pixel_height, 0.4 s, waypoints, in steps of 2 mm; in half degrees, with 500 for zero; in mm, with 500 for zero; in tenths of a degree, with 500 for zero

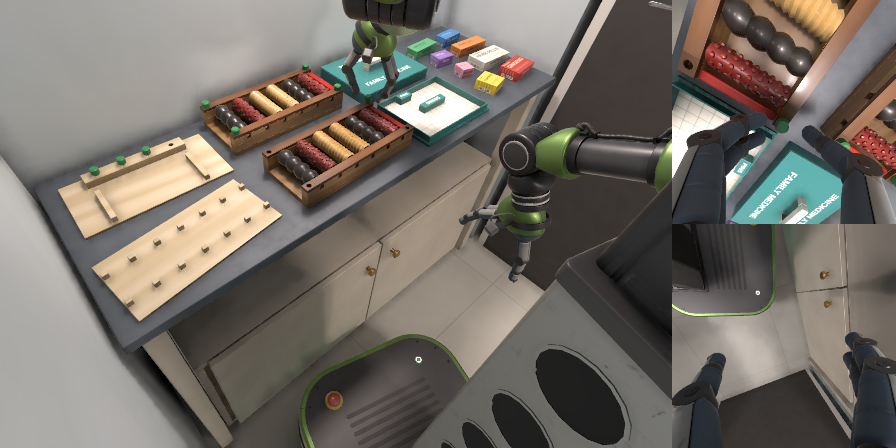R 349 625 493, -11 98 18, -50 -21 84, 126, tips 0 -75 146, 12 74 147, -12 74 147. L 95 468 799, 0 100 0, -94 0 33, 38, tips 0 29 145, 12 -27 147, -12 -27 147. Base. Camera 1350, 4 76 65, 100 -5 0

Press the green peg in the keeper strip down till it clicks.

R490244362500500500500i500500500m500500500 L377087447500500500503t500502500i500498500m500498500 B500500500
